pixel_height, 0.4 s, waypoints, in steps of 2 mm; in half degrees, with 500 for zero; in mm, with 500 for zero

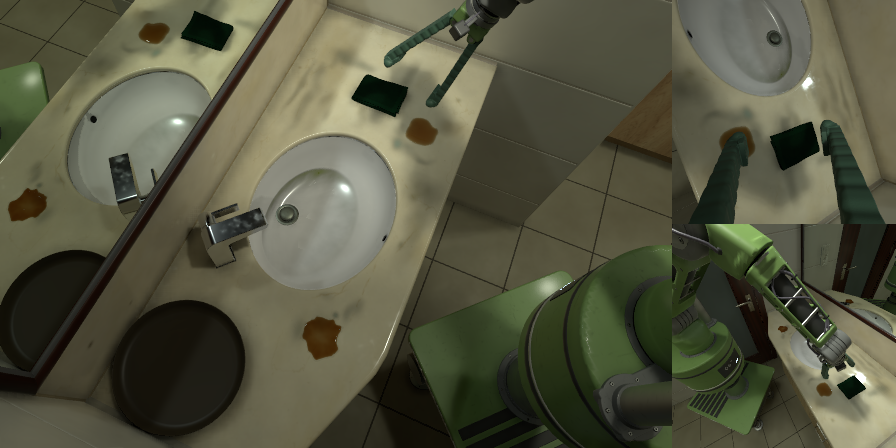R 195 843 723, -40 91 7, -76 -38 53, 108. Camera 1824, 2 92 40, 100 -3 0

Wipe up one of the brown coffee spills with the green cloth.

R402076475472555532496
